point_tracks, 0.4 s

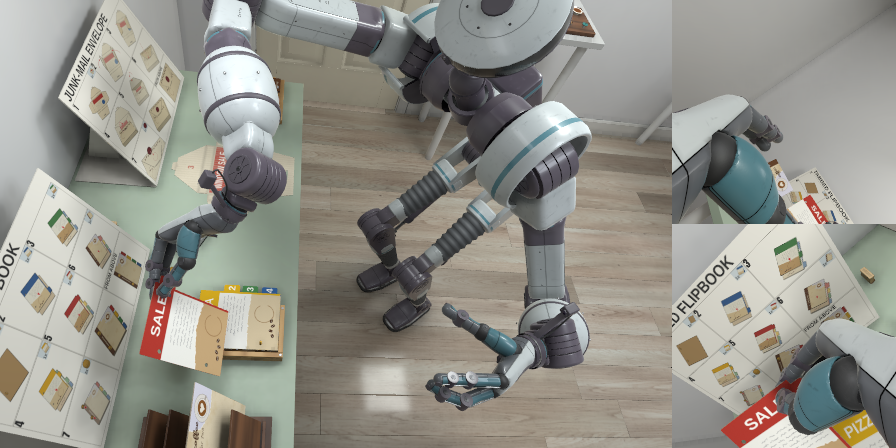R -292 117 824, -21 97 -15, -83 -9 55, 0, tips 25 65 146, 29 79 155, 6 77 156. L 188 206 806, -93 -38 -1, 27 -67 69, 119, tips 21 13 152, 30 -130 154, 6 -130 154. Base. Camera 1773, 15 -57 -81
0: (184.8, 223.6, 0.843)
1: (170.6, 291.4, 0.819)
2: (163.2, 289.4, 0.830)
3: (0.025, 0.065, 0.146)
4: (0.029, 0.079, 0.155)
5: (0.006, 0.077, 0.156)
10: (511.0, 371.1, 0.806)
11: (449.9, 311.7, 0.854)
12: (440.9, 381.6, 0.758)
13: (0.021, 0.013, 0.152)
14: (0.030, -0.130, 0.154)
15: (0.006, -0.130, 0.154)
base: (0.000, 0.000, 0.000)

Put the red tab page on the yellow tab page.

0: (190.1, 209.6, 0.875)
1: (187.4, 275.3, 0.869)
2: (183.9, 273.7, 0.885)
3: (0.026, 0.076, 0.141)
4: (0.029, 0.066, 0.151)
5: (0.006, 0.070, 0.153)
10: (511.0, 371.2, 0.806)
11: (449.8, 311.8, 0.853)
12: (440.9, 381.7, 0.757)
